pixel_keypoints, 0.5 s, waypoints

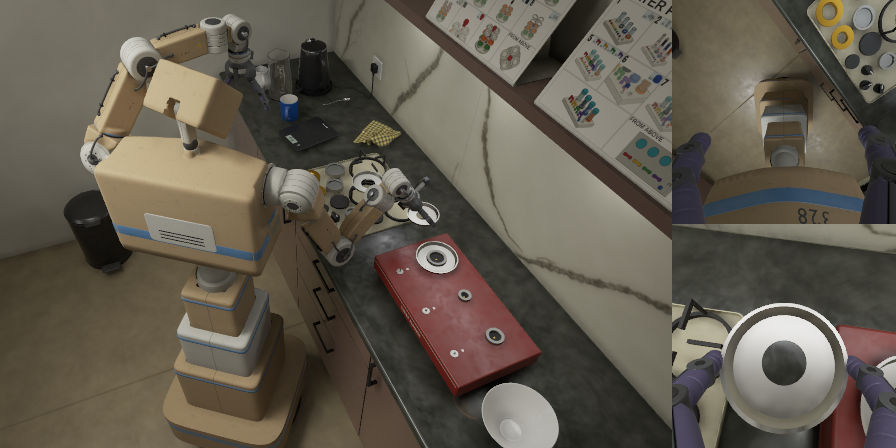R 290 -37 1723, 47 37 80, 50 63 -59, 104, tips 0 -61 147, 0 60 147. L -285 -375 1579, -3 70 71, 97 19 -14, 126, tips 0 75 146, 0 -74 147. Base. Camera 1333, 3 -70 -72

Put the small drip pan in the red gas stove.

R594515433605526427614566422t500519501i500471501 L404266500430324500386313500 B500500500
